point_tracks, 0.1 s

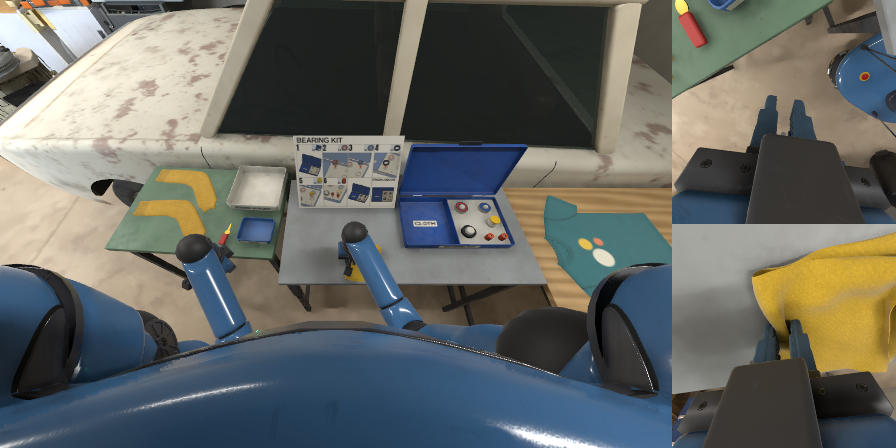R 56 140 858, 1 50 87, 100 1 -1, 17. L -362 141 755, -8 36 93, 74 65 -19, 18. Base. Head 0 60. Camera 828, 0 -50 -87
0: (351.4, 246.9, 0.754)
1: (344.8, 259.5, 0.858)
2: (354.4, 259.7, 0.858)
10: (212.3, 257.1, 0.643)
11: (231.3, 268.6, 0.751)
12: (224.0, 260.9, 0.758)
base: (0.000, 0.000, 0.000)
head: (-0.002, 1.048)

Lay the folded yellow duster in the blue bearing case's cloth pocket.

0: (351.9, 247.3, 0.754)
1: (346.2, 259.9, 0.859)
2: (353.9, 260.0, 0.858)
10: (212.3, 257.0, 0.643)
11: (231.4, 268.5, 0.751)
12: (224.0, 260.8, 0.758)
